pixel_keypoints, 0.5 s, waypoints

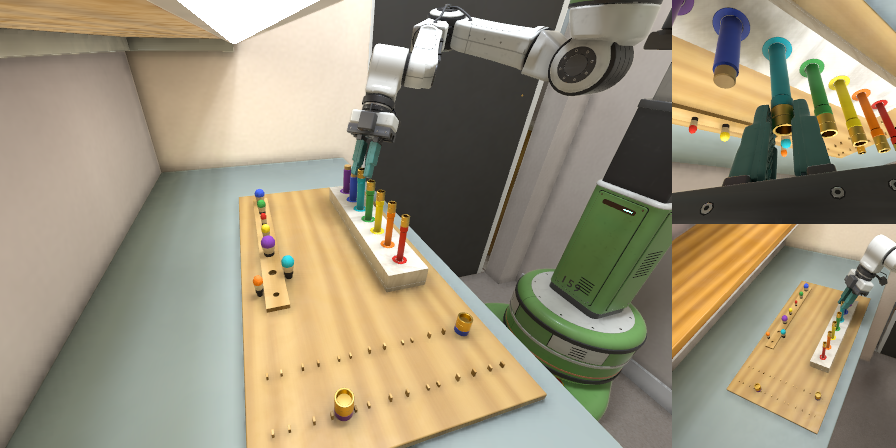R 58 -116 656, -23 97 10, 88 25 -41, 18. Camera 1293, 1 -86 -51

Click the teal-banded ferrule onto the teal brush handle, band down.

R538343508514422512536429503
